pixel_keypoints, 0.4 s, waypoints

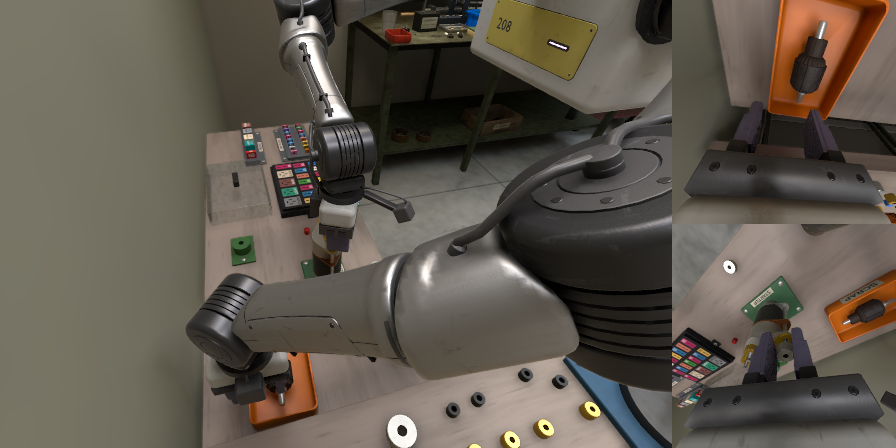R 6 25 572, -3 73 69, -18 67 -72, 21. L -113 227 468, -2 73 69, 97 -14 18, 50. Base. Camera 591, 3 -73 -69

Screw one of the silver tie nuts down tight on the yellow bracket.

R505444513503518498502530524 L408675499446725500396742499 B500500500
